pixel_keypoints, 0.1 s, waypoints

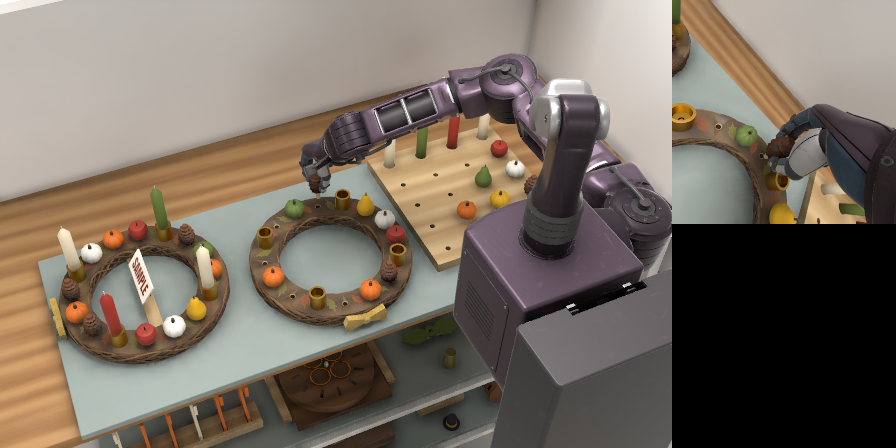R -34 -77 1586, 1 69 72, -53 -61 59, 23, tips 12 23 104, 19 59 105, 4 58 105, -8 35 47, -18 35 42. Base. Camera 2074, -1 -69 -72

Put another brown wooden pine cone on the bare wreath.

R442382489450463493442450487t503523492i498487496m501488495r500500500l500499501 B500500500
